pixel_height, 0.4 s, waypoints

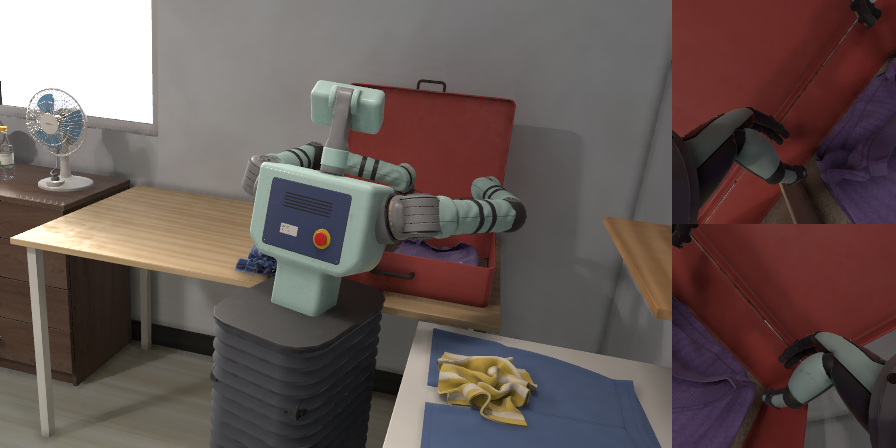R 515 612 1967, 4 99 14, 20 -14 97, 43, tips 12 11 104, 18 67 105, 3 67 105. L 303 611 2022, 3 99 14, -41 14 -90, 44, tips 13 -11 104, 18 -67 105, 3 -68 105. Base. Camera 748, 2 31 95, 100 -8 0

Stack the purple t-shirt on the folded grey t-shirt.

R472227132499497500494t501505500i500496500m500498500 L410218133500504501497t500496500i500503500m500502500 B500500500
